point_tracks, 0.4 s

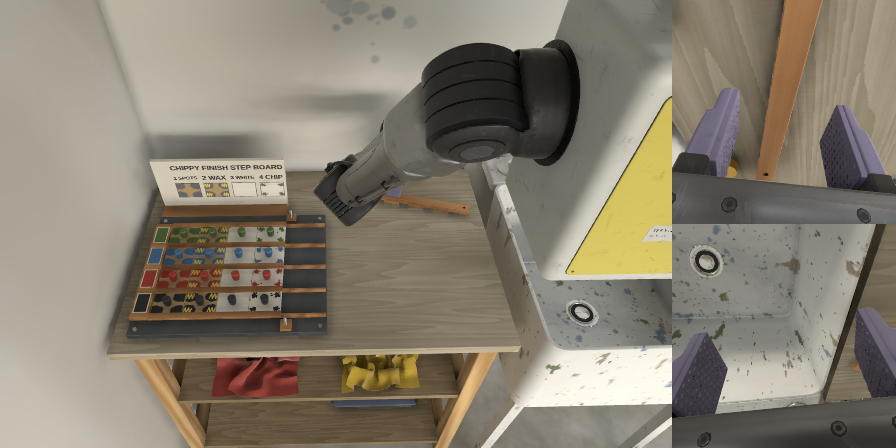R 561 9 963, -14 68 72, -95 10 -28, 94. L 153 -106 1256, -1 68 74, -24 71 -66, 60. Base. Camera 1743, 0 -67 -74
0: (656.0, 182.4, 0.877)
1: (641.2, 224.4, 0.979)
2: (595.6, 230.5, 0.947)
10: (399.2, 144.8, 1.168)
11: (391.8, 192.3, 1.230)
12: (396.9, 171.7, 1.283)
base: (0.000, 0.000, 0.000)

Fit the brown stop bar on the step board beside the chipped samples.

0: (656.2, 182.4, 0.877)
1: (641.4, 224.4, 0.979)
2: (595.8, 230.5, 0.947)
10: (409.4, 157.6, 1.187)
11: (402.3, 200.6, 1.257)
12: (405.6, 185.5, 1.295)
